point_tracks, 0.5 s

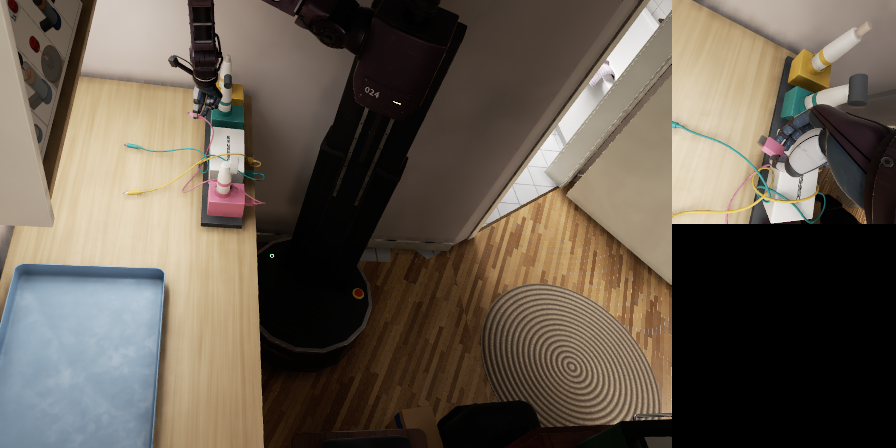R -380 -304 1588, -34 87 36, 20 -31 93, 13, tips 13 26 104, 20 52 105, 5 52 105, -9 36 47, -18 35 43. Base. Camera 1290, 24 -59 -77
0: (208.6, 71.2, 1.545)
1: (194.7, 113.8, 1.573)
2: (199.8, 112.3, 1.604)
3: (0.013, 0.026, 0.104)
4: (0.020, 0.052, 0.105)
5: (0.005, 0.052, 0.105)
6: (-0.009, 0.036, 0.047)
7: (-0.018, 0.035, 0.043)
base: (0.000, 0.000, 0.000)

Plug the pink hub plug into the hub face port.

0: (245.5, 81.2, 1.569)
1: (231.7, 122.7, 1.600)
2: (235.3, 122.2, 1.619)
3: (0.014, 0.041, 0.099)
4: (0.019, 0.044, 0.102)
5: (0.005, 0.044, 0.102)
